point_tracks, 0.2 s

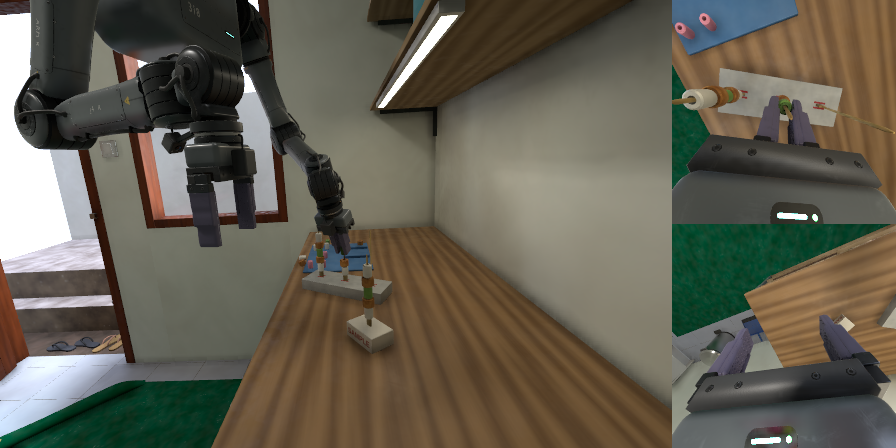R -158 7 459, 6 98 21, 19 -22 96, 94. L 19 70 887, 25 82 51, 85 6 -52, 17. Base. Camera 394, -6 -98 -21
0: (218.6, 145.5, 0.434)
1: (206.9, 237.9, 0.405)
2: (247.3, 219.8, 0.514)
10: (331.0, 212.4, 0.826)
11: (347.2, 247.9, 0.877)
12: (336.1, 246.6, 0.896)
base: (0.000, 0.000, 0.000)

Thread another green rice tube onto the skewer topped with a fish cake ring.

0: (218.6, 145.5, 0.434)
1: (207.0, 237.9, 0.405)
2: (247.3, 219.8, 0.514)
10: (331.3, 217.4, 0.829)
11: (347.2, 252.6, 0.881)
12: (336.6, 251.2, 0.899)
